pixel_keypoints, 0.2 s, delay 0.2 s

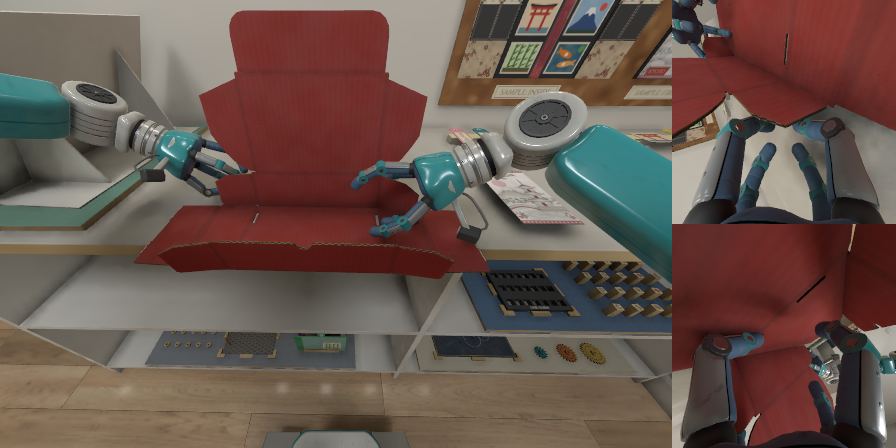R 65 -28 363, -81 36 47, -58 -60 -55, 76, tips 0 -37 122, 51 0 123, 0 52 123, -59 0 123. L -196 -90 444, 81 36 47, -31 93 -18, 30, tips 0 22 123, 22 0 123, 0 -22 123, -22 0 123. Base. Head 0 42. Camera 1064, 0 -74 -67

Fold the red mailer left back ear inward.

R614432517554513523520446500t500483501i500500500m500500500r507500501 L318394449388461459399422463t500501500i500500500m500500500r500500500 B500500500
